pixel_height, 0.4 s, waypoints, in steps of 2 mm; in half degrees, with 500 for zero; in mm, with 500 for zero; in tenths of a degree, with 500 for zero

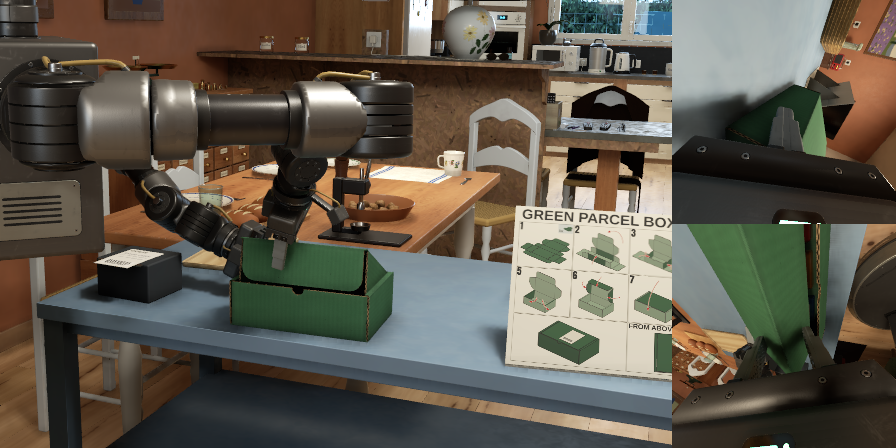R -80 380 1479, -13 86 50, -27 45 -85, 51. L -77 465 1624, 87 38 -32, 35 -93 -13, 0. Base. Camera 1314, 0 22 98, 100 -2 0

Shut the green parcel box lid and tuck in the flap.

R282264456485500505499 L289274425500500500500 B500500500
